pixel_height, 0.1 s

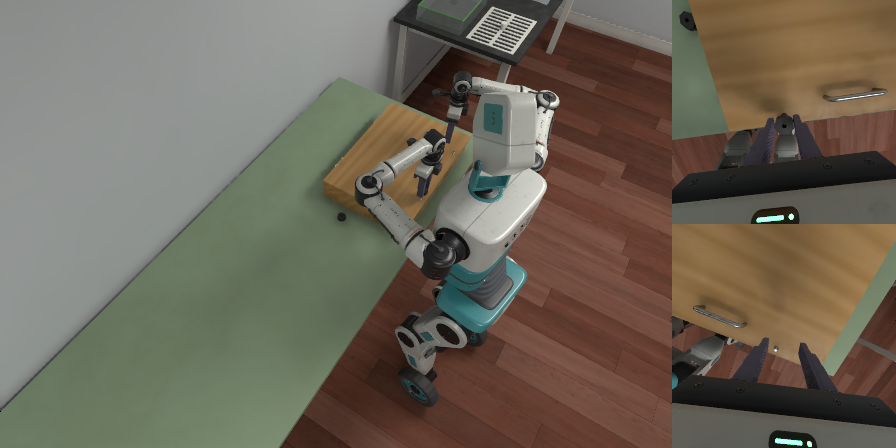R 453 1444 1465, 0 100 0, 32 0 95, 56. L 328 1475 1205, 0 100 0, 55 0 84, 34. Base. Camera 1621, 0 81 58, 100 0 0

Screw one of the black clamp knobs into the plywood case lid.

R448133177 L421191135500500500466 B500500500
